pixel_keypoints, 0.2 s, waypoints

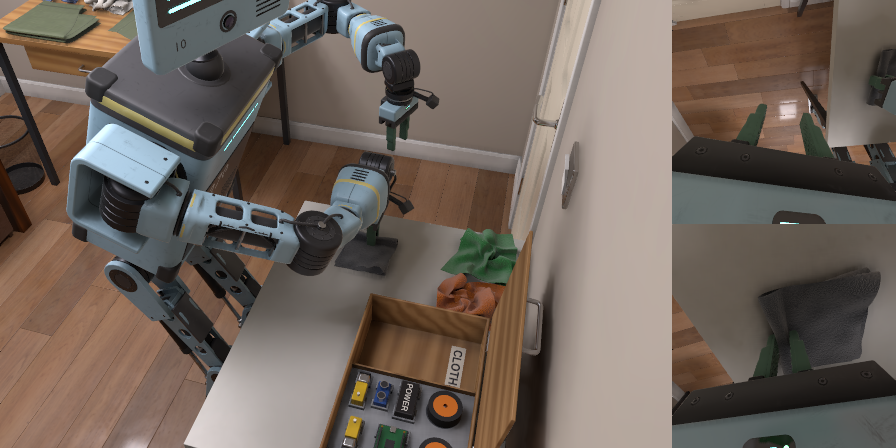R 91 33 1536, 1 76 65, -33 62 -71, 17. L 158 -215 1593, 3 73 68, -59 56 -58, 48. Base. Camera 1096, -2 -73 -69

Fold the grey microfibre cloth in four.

R537463501538514499533525503 L562313500
